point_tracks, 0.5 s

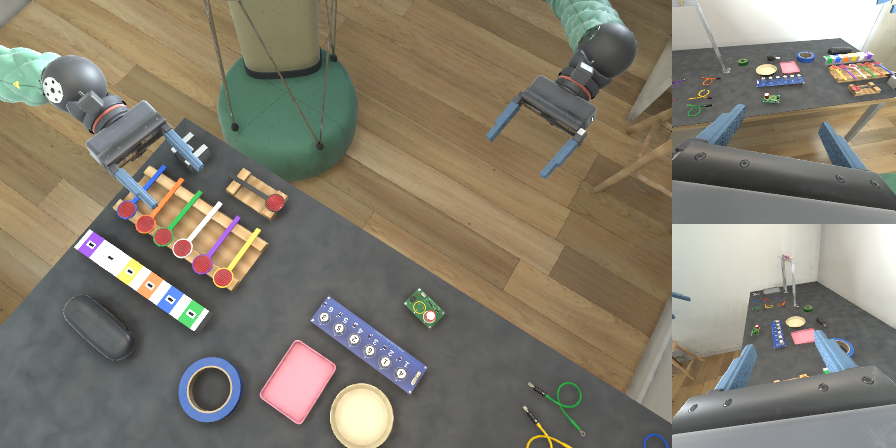R -251 -65 766, 71 70 3, -65 67 -36, 81. L 313 -123 851, -62 77 17, -64 -62 45, 103. Camera 976, 0 -33 -94
0: (116.0, 125.3, 0.763)
1: (196.8, 160.1, 0.784)
2: (146.4, 202.1, 0.748)
10: (567.3, 94.2, 0.830)
11: (490.1, 131.8, 0.879)
12: (548.3, 171.7, 0.823)

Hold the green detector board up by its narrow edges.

0: (150.4, 130.7, 0.761)
1: (227.0, 169.4, 0.802)
2: (187.4, 205.8, 0.761)
10: (535.2, 151.1, 0.805)
11: (461.7, 185.6, 0.878)
12: (514.7, 230.5, 0.834)
